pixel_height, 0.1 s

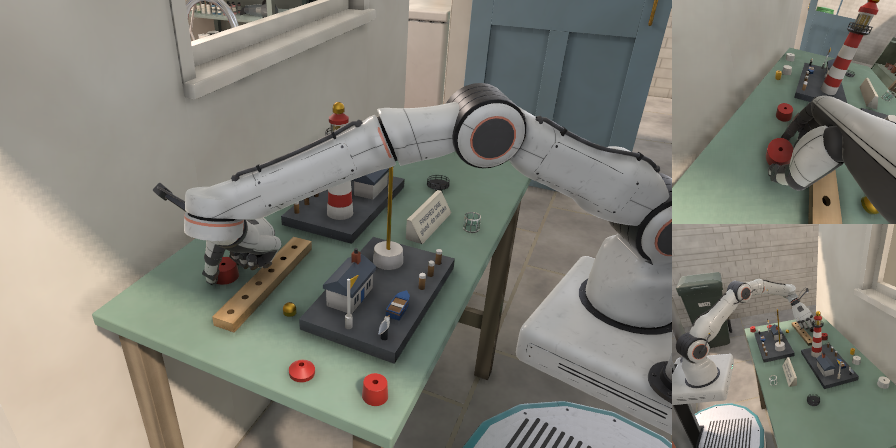R -229 639 912, -36 91 22, 51 0 86, 30, tips 22 31 177, 21 103 178, 9 61 105, -14 57 94, -30 55 85. Base. Camera 666, -1 51 86, 100 2 0

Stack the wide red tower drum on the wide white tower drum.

R224265026500500500483t500511498i501490498m500499495r500500496l501500496 B500500500
